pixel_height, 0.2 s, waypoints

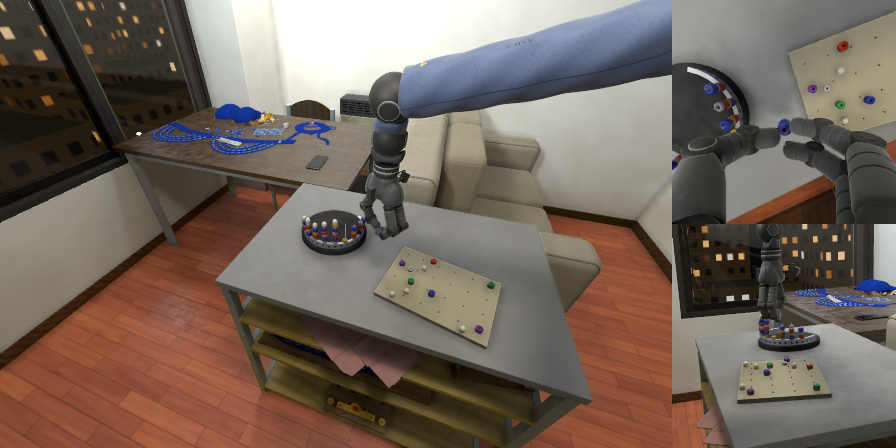R 120 493 602, 1 100 1, 56 0 -83, 6, tips 0 -16 159, 15 16 161, -15 10 158. Base. Camera 624, 0 62 79, 100 0 0

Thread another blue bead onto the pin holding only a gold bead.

R361221143500497500494t500505498i500494497m500501500 B500500500
